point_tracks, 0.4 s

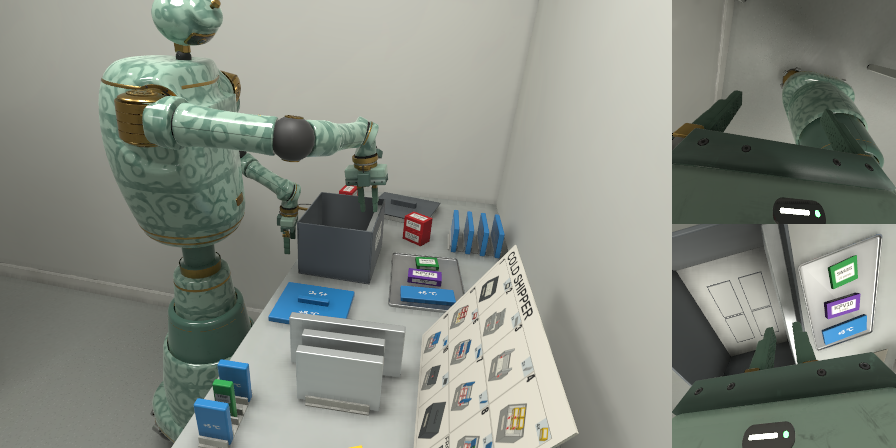R 94 -48 1148, 11 90 41, 96 1 -27, 25. L -174 72 1531, -3 90 44, -8 43 -90, 110. Base. Camera 1498, 2 -90 -44
0: (364.7, 165.5, 1.098)
1: (360.5, 206.2, 1.154)
2: (375.9, 206.2, 1.142)
10: (288.4, 213.3, 1.479)
11: (286.0, 250.6, 1.473)
12: (292.1, 234.3, 1.589)
base: (0.000, 0.000, 0.000)

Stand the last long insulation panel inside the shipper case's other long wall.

0: (363.3, 168.2, 1.024)
1: (358.1, 210.6, 1.085)
2: (374.3, 212.7, 1.063)
10: (288.4, 213.3, 1.478)
11: (286.0, 250.6, 1.472)
12: (292.1, 234.3, 1.589)
